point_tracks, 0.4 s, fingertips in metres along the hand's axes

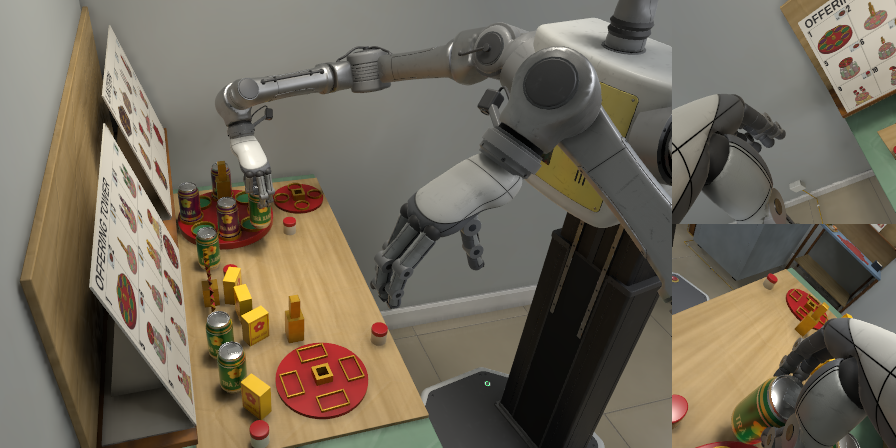R -186 -68 1433, -4 82 57, 45 53 -72, 46, tips 13 19 134, 26 81 135, 7 81 135, -11 47 60. L 107 52 674, -4 81 59, 90 -23 37, 104, tips 9 10 133, 25 -112 135, 7 -113 135, -11 -113 131. Base. Camera 948, 4 -81 -59
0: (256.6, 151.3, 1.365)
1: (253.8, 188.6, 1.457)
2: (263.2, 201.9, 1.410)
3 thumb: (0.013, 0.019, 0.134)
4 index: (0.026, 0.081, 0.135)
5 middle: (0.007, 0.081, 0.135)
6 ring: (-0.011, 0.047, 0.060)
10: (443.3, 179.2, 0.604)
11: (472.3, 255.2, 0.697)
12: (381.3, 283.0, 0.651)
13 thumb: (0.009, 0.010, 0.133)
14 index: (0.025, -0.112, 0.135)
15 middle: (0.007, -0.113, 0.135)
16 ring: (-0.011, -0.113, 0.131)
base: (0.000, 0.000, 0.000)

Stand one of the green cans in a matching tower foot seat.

0: (247.1, 147.6, 1.412)
1: (245.8, 184.9, 1.500)
2: (253.5, 194.7, 1.464)
3 thumb: (0.013, 0.039, 0.130)
4 index: (0.024, 0.071, 0.133)
5 middle: (0.007, 0.071, 0.133)
10: (443.5, 179.2, 0.604)
11: (472.4, 255.2, 0.697)
12: (381.3, 282.9, 0.651)
